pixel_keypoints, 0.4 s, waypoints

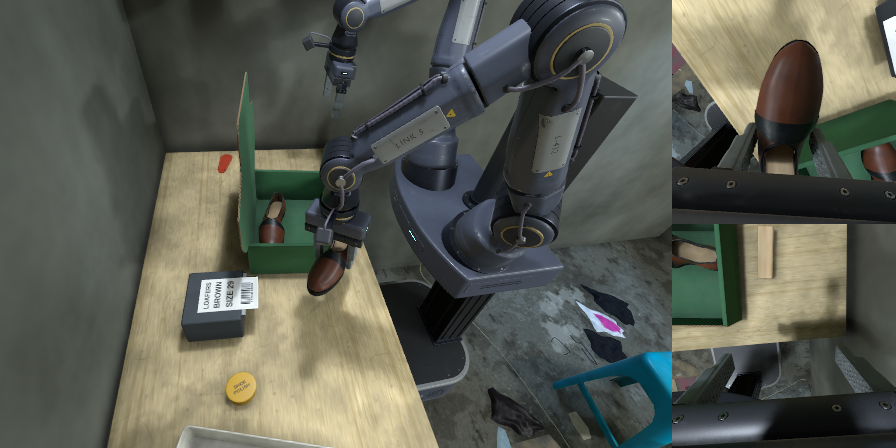R -14 -335 941, -21 70 68, -21 -71 67, 110. L -3 66 686, -6 72 70, -93 -29 22, 56. Base. Camera 1515, 11 -70 -71

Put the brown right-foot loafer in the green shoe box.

R503253501499336500490303500 L474404665461468634489468663 B500500500
